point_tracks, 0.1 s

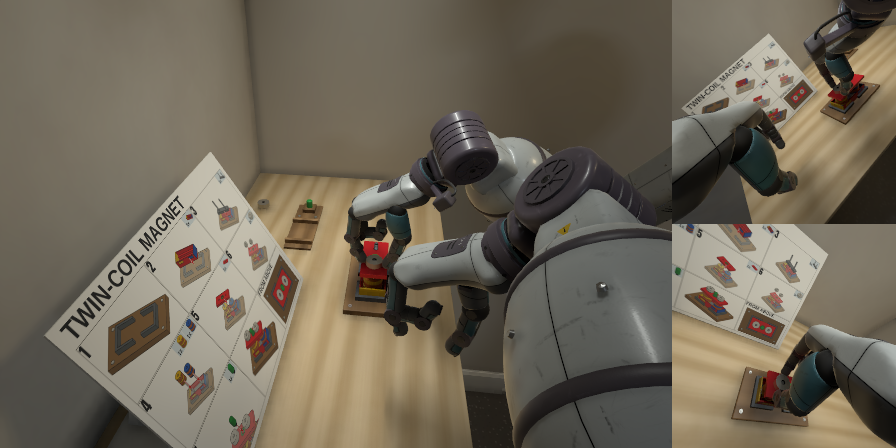R 70 58 800, -1 83 56, -92 -22 33, 14, tips 22 34 153, 23 83 155, 9 54 82. L 114 136 563, -1 84 54, 90 24 -36, 29, tips 22 -24 154, 22 -92 155, 9 -54 92. Base. Camera 570, 0 -84 -54
0: (378.1, 197.5, 0.734)
1: (383.1, 257.9, 0.795)
2: (365.2, 253.2, 0.806)
3: (0.022, 0.034, 0.153)
4: (0.023, 0.083, 0.155)
5: (0.009, 0.054, 0.082)
10: (438.5, 254.3, 0.498)
11: (445.0, 337.8, 0.554)
12: (407.1, 325.0, 0.572)
13: (0.022, -0.024, 0.154)
14: (0.022, -0.092, 0.155)
15: (0.009, -0.054, 0.092)
base: (0.000, 0.000, 0.000)

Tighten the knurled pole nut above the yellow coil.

0: (378.4, 196.5, 0.735)
1: (383.5, 254.7, 0.802)
2: (364.2, 255.8, 0.798)
3: (0.022, 0.033, 0.153)
4: (0.023, 0.083, 0.154)
10: (438.3, 254.0, 0.499)
11: (445.0, 337.6, 0.554)
12: (406.7, 324.7, 0.572)
14: (0.021, -0.091, 0.155)
15: (0.009, -0.055, 0.092)
